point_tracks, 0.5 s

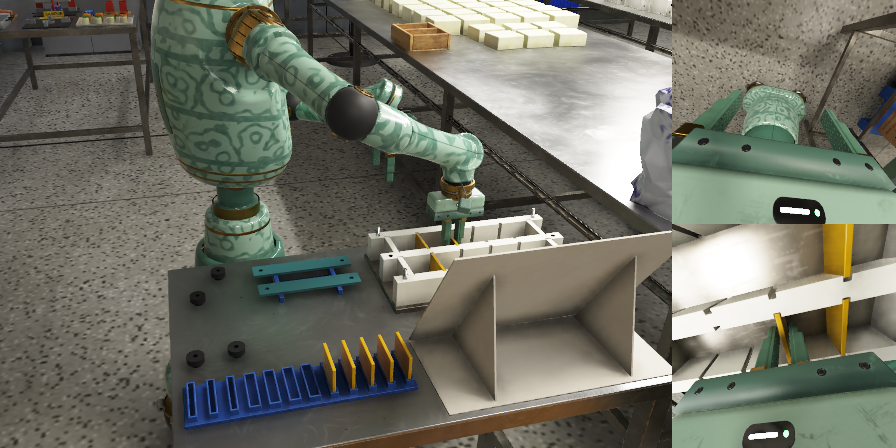R 250 43 1395, 0 89 46, -97 11 -22, 15. L 130 -154 1794, -1 88 47, 24 46 -86, 110. Base. Camera 1545, 1 -88 -47
0: (455.4, 192.7, 1.339)
1: (457.9, 242.1, 1.398)
2: (443.0, 243.9, 1.391)
10: (383.3, 126.8, 1.737)
11: (388.6, 177.0, 1.738)
12: (374.6, 159.0, 1.849)
base: (0.000, 0.000, 0.000)

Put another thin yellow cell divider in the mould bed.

0: (455.8, 175.2, 1.315)
1: (458.4, 226.2, 1.374)
2: (443.2, 228.0, 1.366)
10: (383.2, 126.7, 1.737)
11: (388.6, 177.0, 1.738)
12: (374.6, 159.0, 1.849)
